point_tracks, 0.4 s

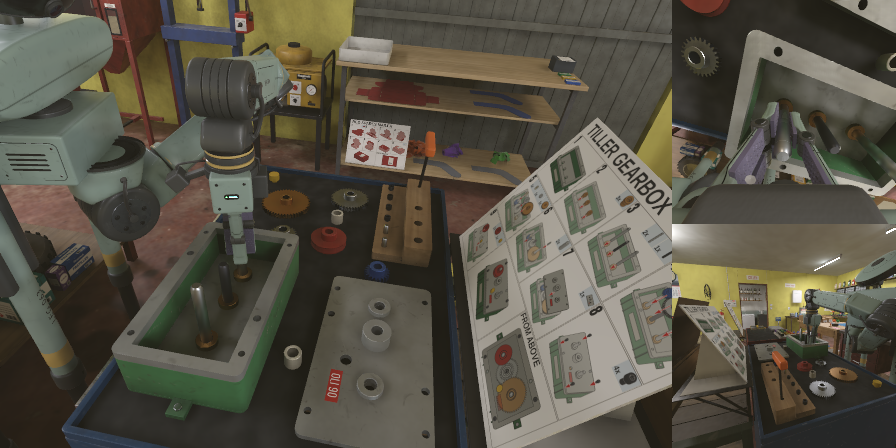R -148 38 621, -5 81 58, 17 58 -80, 13. Base. Camera 480, 6 -81 -58
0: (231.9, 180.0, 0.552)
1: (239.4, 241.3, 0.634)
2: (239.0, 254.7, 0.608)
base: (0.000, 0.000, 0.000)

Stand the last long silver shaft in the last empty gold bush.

0: (231.9, 180.7, 0.552)
1: (239.5, 239.6, 0.639)
2: (238.9, 257.6, 0.604)
